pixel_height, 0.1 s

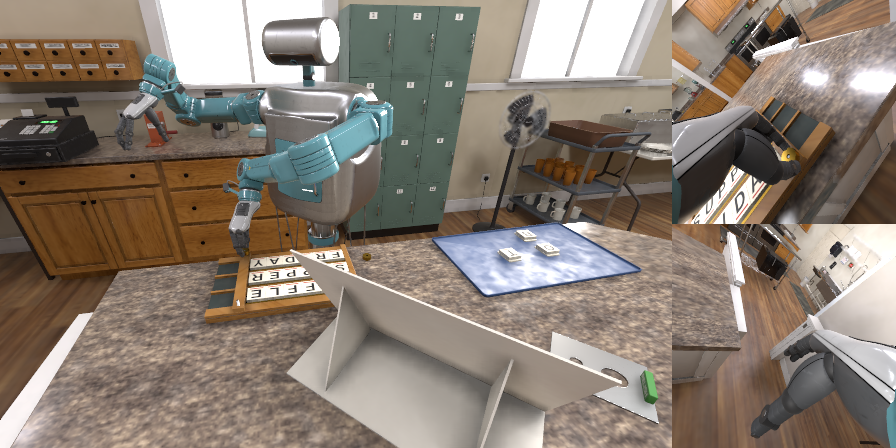R -578 228 947, 0 100 0, -57 0 -82, 96, tips 15 -12 123, 21 106 124, 4 106 125. L -266 485 742, 0 100 0, 8 0 100, 10, tips 16 -30 124, 15 -64 126, 6 -45 63. Base. Camera 542, 0 48 88, 100 1 0

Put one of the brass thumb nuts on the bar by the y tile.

R146141314 L243248056500550499490t501491498i502511498m500500501 B500500500
